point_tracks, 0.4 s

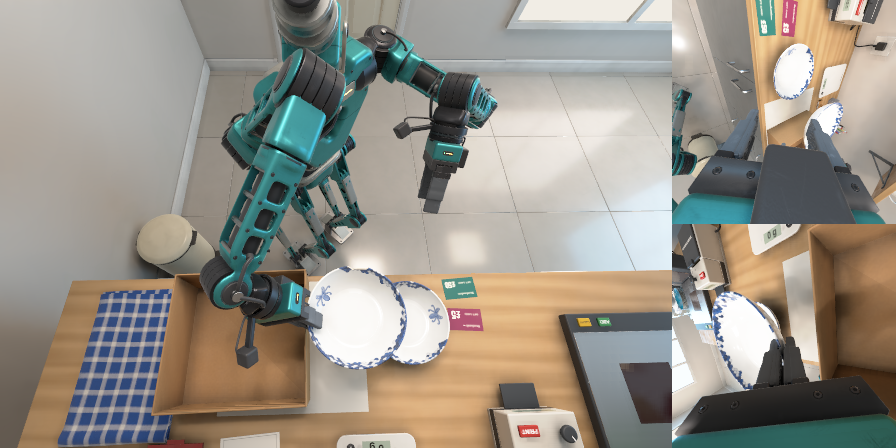R -44 184 582, 54 49 69, -84 28 46, 8. L 193 -51 640, -13 89 43, -11 42 -90, 70. Camera 805, 2 -41 -91
0: (268.3, 299.9, 0.499)
1: (318.0, 318.7, 0.575)
2: (306.0, 320.7, 0.588)
10: (443.5, 140.7, 0.588)
11: (431.1, 206.7, 0.600)
12: (424.1, 191.6, 0.681)

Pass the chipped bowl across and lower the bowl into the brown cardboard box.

0: (216.8, 288.3, 0.491)
1: (264.8, 319.2, 0.566)
2: (256.9, 318.1, 0.576)
10: (443.4, 137.9, 0.590)
11: (430.8, 203.7, 0.602)
12: (423.9, 188.8, 0.683)
